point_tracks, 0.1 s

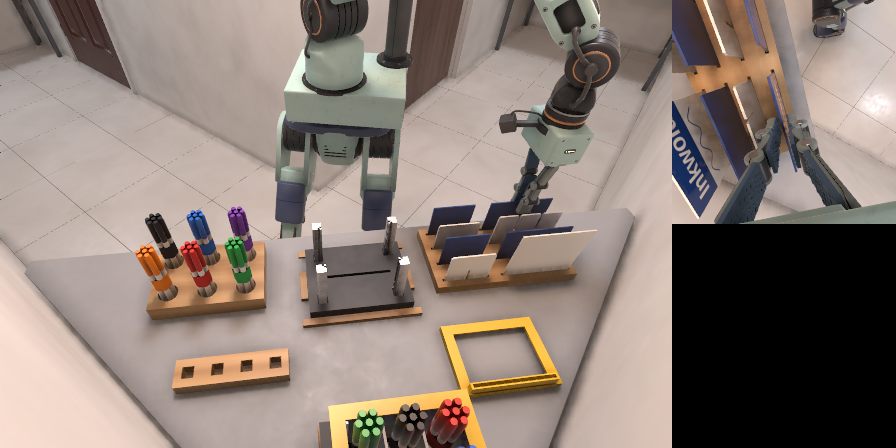R 364 -45 767, 0 68 73, -12 -73 68, 12. Base. Camera 625, 0 -68 -73
0: (546.0, 149.5, 0.679)
1: (525.3, 205.5, 0.756)
2: (518.1, 194.1, 0.778)
base: (0.000, 0.000, 0.000)

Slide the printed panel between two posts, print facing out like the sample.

0: (545.9, 149.5, 0.679)
1: (523.9, 203.3, 0.760)
2: (519.4, 196.2, 0.774)
